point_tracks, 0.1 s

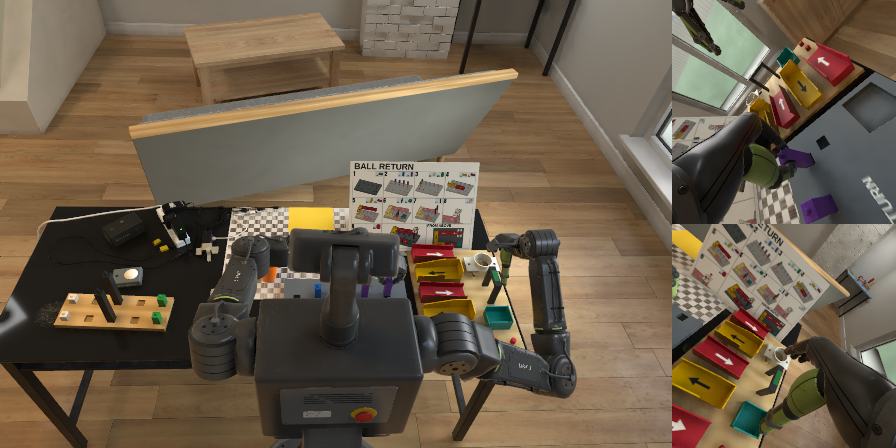R 444 111 1358, -5 71 70, -5 -70 71, 96, tips 15 -12 123, 21 106 124, 4 106 125, -13 107 122, -28 104 102. L 159 172 1472, -5 56 83, -100 1 -7, 7, tips 15 -30 124, 15 -60 126, 7 -45 62, -10 -42 56, -22 -41 51. Base. Camera 1247, 5 -70 -71
0: (510.0, 233.1, 1.274)
1: (503.1, 280.2, 1.317)
2: (491.2, 248.0, 1.400)
3: (0.015, -0.012, 0.123)
4: (0.021, 0.106, 0.124)
5: (0.004, 0.106, 0.125)
6: (-0.013, 0.107, 0.122)
7: (-0.028, 0.104, 0.102)
10: (394.4, 260.6, 1.373)
11: (383.9, 280.9, 1.471)
12: (393.0, 280.7, 1.473)
13: (0.015, -0.030, 0.124)
14: (0.015, -0.060, 0.126)
15: (0.007, -0.045, 0.062)
16: (-0.010, -0.042, 0.056)
17: (-0.022, -0.041, 0.051)
base: (0.000, 0.000, 0.000)

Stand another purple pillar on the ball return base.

0: (509.9, 233.1, 1.274)
1: (503.0, 280.2, 1.317)
2: (491.1, 248.0, 1.399)
10: (394.3, 260.9, 1.374)
11: (385.0, 281.0, 1.472)
12: (391.7, 280.9, 1.474)
13: (0.017, -0.045, 0.120)
14: (0.017, -0.045, 0.121)
16: (-0.011, -0.042, 0.056)
17: (-0.021, -0.041, 0.051)
